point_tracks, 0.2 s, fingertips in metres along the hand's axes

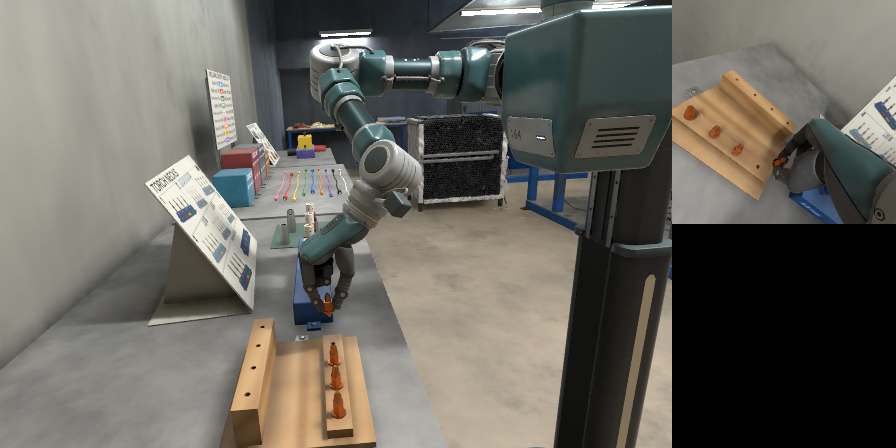R -12 120 631, 5 96 29, -99 9 -12, 1, tips 15 36 124, 16 59 126, 7 44 68, -10 40 60, -21 39 54. Base. Camera 1180, -5 -96 -29
0: (323.1, 226.9, 0.596)
1: (334.0, 300.4, 0.632)
2: (320.8, 301.8, 0.629)
3 thumb: (0.015, 0.036, 0.124)
4 index: (0.016, 0.059, 0.126)
5 middle: (0.007, 0.044, 0.068)
6 ring: (-0.010, 0.040, 0.060)
7 little: (-0.021, 0.039, 0.054)
base: (0.000, 0.000, 0.000)

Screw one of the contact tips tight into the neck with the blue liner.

0: (316.6, 187.2, 0.606)
1: (327.4, 261.4, 0.643)
2: (315.1, 263.5, 0.638)
3 thumb: (0.015, 0.044, 0.122)
4 index: (0.017, 0.051, 0.123)
5 middle: (0.007, 0.044, 0.066)
6 ring: (-0.010, 0.041, 0.059)
7 little: (-0.021, 0.040, 0.053)
